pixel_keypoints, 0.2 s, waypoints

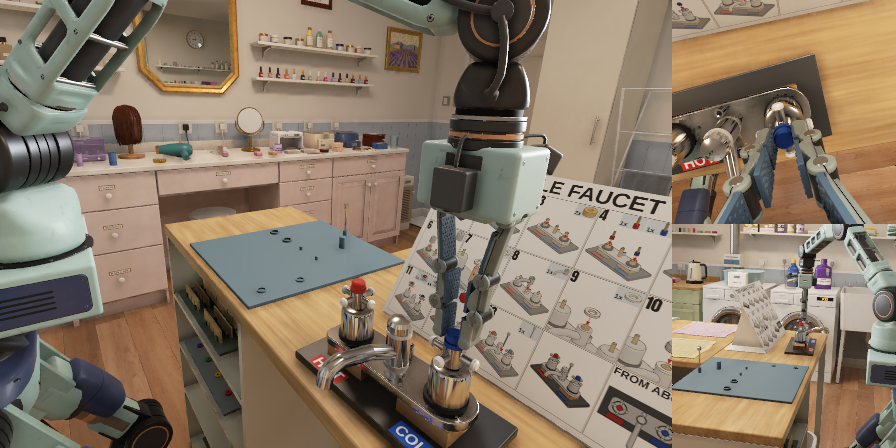R 128 101 400, -3 95 31, 64 25 -73, 17. Base. Camera 362, 3 -95 -31

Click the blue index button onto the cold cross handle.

R634497511607650501630668520 B500500500
